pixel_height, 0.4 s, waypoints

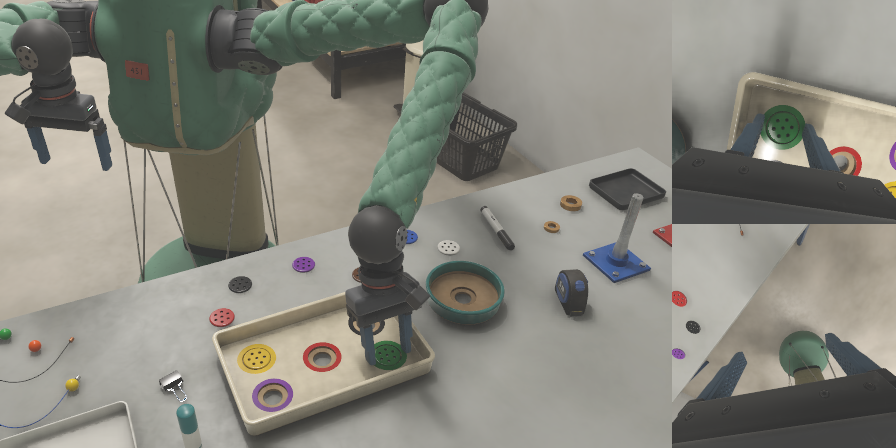R -469 624 1005, 0 100 0, -98 0 20, 110. L 80 824 733, 10 97 -24, -92 0 -40, 54. Camera 852, 0 61 79, 100 1 0

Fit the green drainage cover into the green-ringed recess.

R074158228500500500500 L387347032500500500497
